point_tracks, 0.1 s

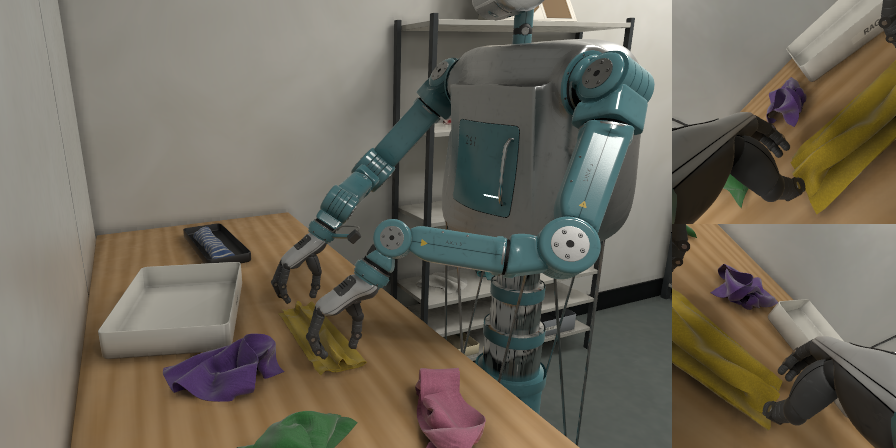R -81 159 1165, 2 96 28, -94 11 -33, 44, tips 15 17 124, 21 77 125, 4 77 125. L 2 222 948, 2 96 29, 94 -12 33, 45, tips 15 -17 124, 21 -77 125, 4 -77 125. Base. Camera 532, -2 -96 -29
0: (296.8, 243.0, 1.131)
1: (312.5, 291.4, 1.175)
2: (285.0, 295.9, 1.154)
3: (0.015, 0.017, 0.124)
4: (0.021, 0.077, 0.125)
5: (0.004, 0.077, 0.125)
10: (335.2, 283.6, 0.913)
11: (352.6, 340.9, 0.959)
12: (319.6, 347.7, 0.937)
13: (0.015, -0.017, 0.124)
14: (0.021, -0.077, 0.125)
15: (0.004, -0.077, 0.125)
base: (0.000, 0.000, 0.000)

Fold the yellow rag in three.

0: (296.5, 237.0, 1.127)
1: (312.6, 285.7, 1.172)
2: (284.3, 290.3, 1.150)
3: (0.016, 0.016, 0.124)
4: (0.021, 0.078, 0.125)
10: (335.0, 276.4, 0.910)
11: (352.9, 334.2, 0.955)
12: (319.1, 341.0, 0.933)
15: (0.004, -0.076, 0.125)
